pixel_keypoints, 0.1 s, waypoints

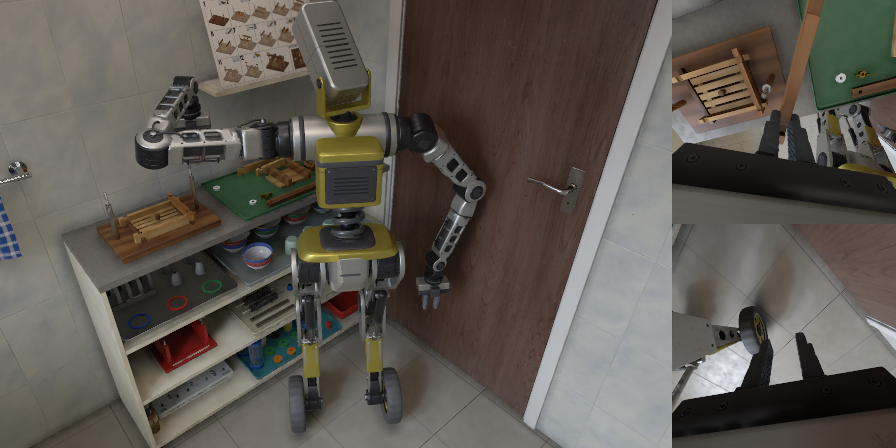R 348 301 1869, 0 83 55, 99 -6 9, 30. L -440 -229 1593, 1 83 55, 98 -12 17, 11. Base. Camera 1743, 0 -84 -55

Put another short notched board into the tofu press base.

R595582500585620500599619500 L341346480350400480344402480 B500500500
